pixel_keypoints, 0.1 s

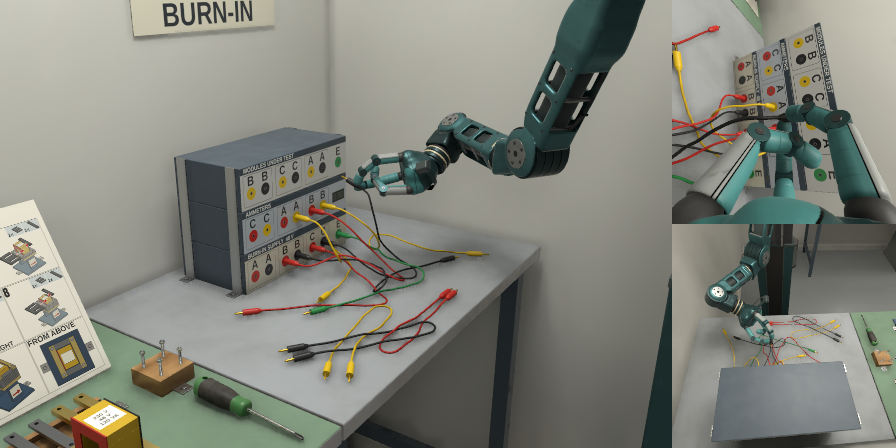R 50 -79 1385, -97 25 -4, -23 -83 50, 19, tips 0 30 106, 10 6 149, -11 7 150. Base. Camera 1441, -1 -94 -34

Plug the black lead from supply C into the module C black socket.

R560409489507442486502424486t500500500i479488485m521488484 B500500500
